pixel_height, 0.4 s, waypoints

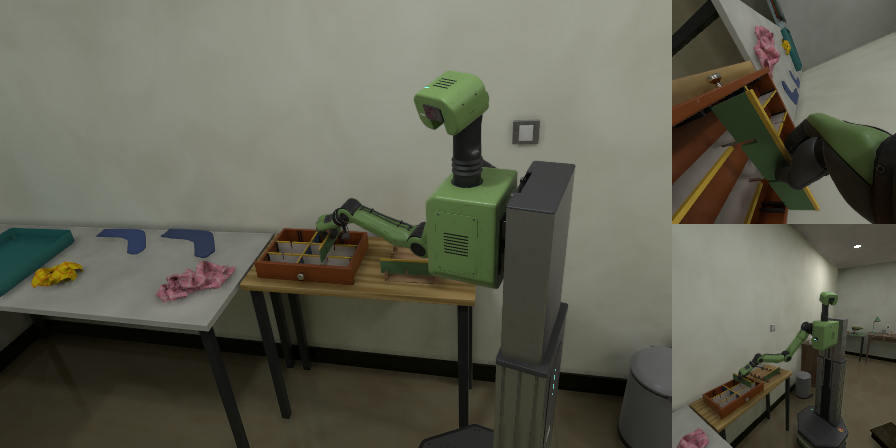R -141 950 1655, 6 85 53, -95 -11 28, 0, tips 15 39 124, 25 53 125, 6 54 125, -10 38 61. Base. Camera 1068, -6 48 88, 99 12 0

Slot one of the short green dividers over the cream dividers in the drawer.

R329238106t502518493i497491496m499491496r500500500 B500500499
